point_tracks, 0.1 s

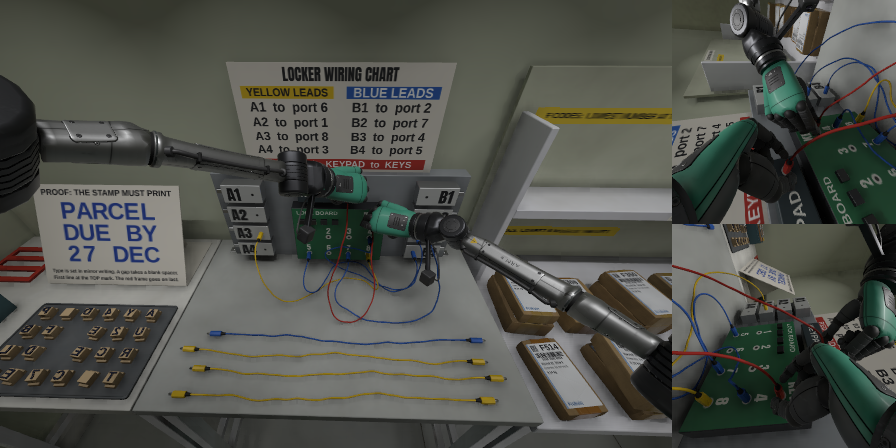R 94 6 687, -20 2 98, -94 -28 -18, 12, tips 15 28 124, 15 66 125, 7 43 70, -10 41 62, -21 39 56. L 29 -61 636, -2 4 100, -100 1 -2, 11, tips 14 -29 124, 15 -66 126, 7 -44 70, -10 -40 62, -21 -39 56. Base. Head 0 36. Camera 609, 0 -78 -63
0: (389.6, 224.6, 0.569)
1: (376.7, 227.1, 0.690)
2: (365.5, 223.7, 0.684)
3: (0.015, 0.028, 0.124)
4: (0.015, 0.066, 0.125)
5: (0.007, 0.043, 0.070)
6: (-0.010, 0.041, 0.062)
7: (-0.021, 0.039, 0.056)
10: (350.8, 189.6, 0.516)
11: (340.6, 197.9, 0.636)
12: (353.5, 197.8, 0.636)
13: (0.014, -0.029, 0.124)
14: (0.015, -0.066, 0.126)
15: (0.007, -0.044, 0.070)
16: (-0.010, -0.040, 0.062)
17: (-0.021, -0.039, 0.056)
base: (0.000, 0.000, 0.000)
head: (0.000, 0.627)

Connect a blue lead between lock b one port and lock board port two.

0: (389.6, 224.6, 0.569)
1: (376.7, 227.1, 0.690)
2: (365.4, 223.6, 0.684)
3: (0.014, 0.028, 0.124)
4: (0.015, 0.065, 0.125)
5: (0.006, 0.043, 0.072)
6: (-0.010, 0.041, 0.064)
7: (-0.021, 0.039, 0.058)
10: (350.8, 189.5, 0.516)
11: (340.3, 197.9, 0.636)
12: (353.7, 197.8, 0.636)
13: (0.015, -0.028, 0.124)
14: (0.015, -0.065, 0.126)
15: (0.006, -0.045, 0.071)
16: (-0.010, -0.041, 0.064)
17: (-0.021, -0.040, 0.057)
head: (0.002, 0.627)
